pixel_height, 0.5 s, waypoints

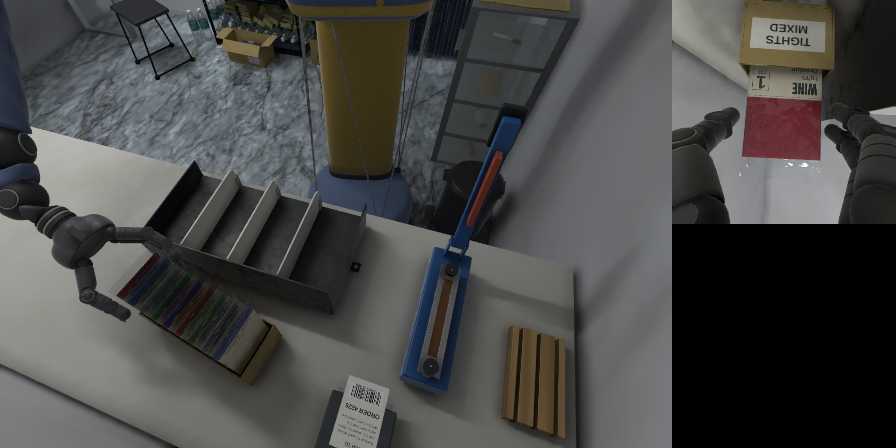R -399 606 265, 77 48 -42, 48 0 88, 114, tips 0 -69 177, 15 67 178, -15 67 178. Base. Camera 756, -4 84 54, 100 5 0

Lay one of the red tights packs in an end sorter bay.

R148281148500500500482t500514500i500488500m500489500 B500500500
